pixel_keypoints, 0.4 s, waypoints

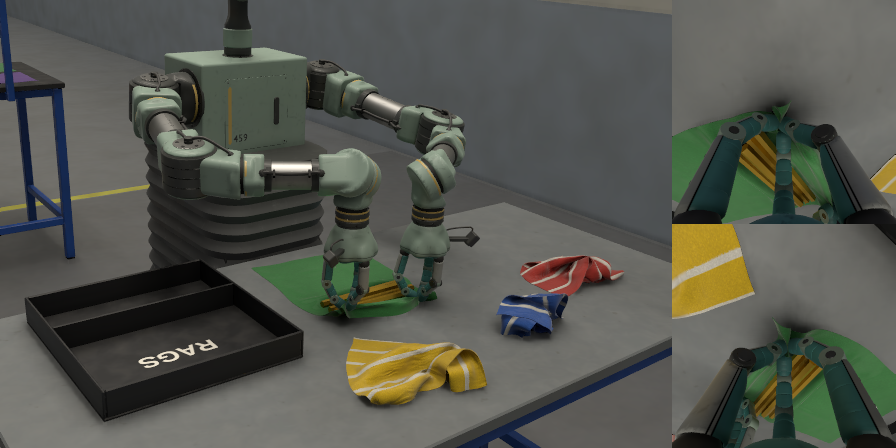R 23 141 1420, -3 94 33, -59 -28 75, 2, tips 0 -3 147, 8 8 147, -11 6 143. L 164 136 1520, -4 94 34, 59 30 -75, 3, tips 0 1 146, 9 -9 146, -12 -7 142. Base. Camera 655, 4 -94 -34

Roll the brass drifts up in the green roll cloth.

R513520500519619494503606507t500526482i469479473m523487484 L587503501589595497574583506t500476483i471521476m521513485 B500500500
